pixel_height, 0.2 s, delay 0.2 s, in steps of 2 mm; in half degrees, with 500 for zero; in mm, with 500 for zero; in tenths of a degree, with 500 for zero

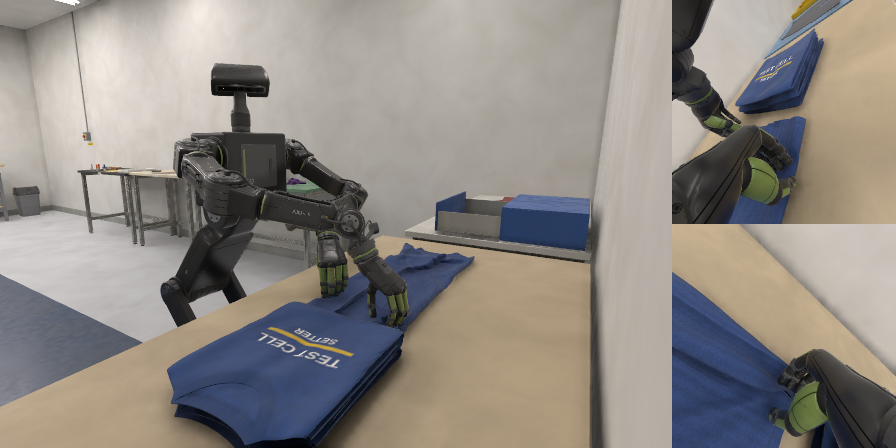R 107 381 804, -11 99 6, 87 12 -47, 34, tips 15 22 125, 21 71 126, 4 70 125, -13 72 121, -28 74 109. L -29 385 960, 1 100 -9, -13 9 99, 15, tips 15 -32 125, 21 -61 125, 4 -62 125, -12 -62 122, -27 -64 109. Base. Camera 1202, 0 21 98, 100 0 0

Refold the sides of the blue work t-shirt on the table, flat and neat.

R383315410500500500504t500500499i500504501m500503501r500500500l500501500 L321290408500500500501t500500500i499501500m499500500r500500500l500499500 B500500500
